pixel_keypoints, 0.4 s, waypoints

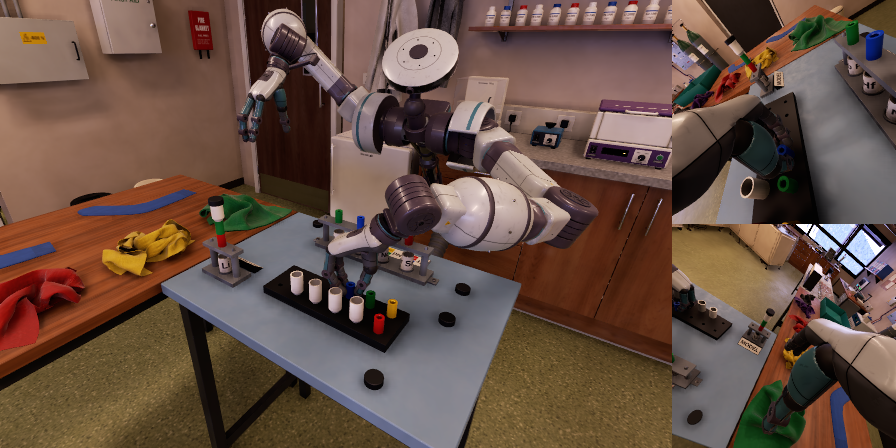R -190 -264 1027, -1 90 44, -59 35 -73, 119, tips 21 -14 152, 30 130 154, 6 130 155. L 32 136 790, -1 89 45, 93 17 -31, 12, tips 22 -39 154, 34 -73 155, 9 -71 155. Camera 1374, 1 -90 -45

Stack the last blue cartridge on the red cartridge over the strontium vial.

R430294500 L522485484524561489515558483t500490497i499506499m500503498
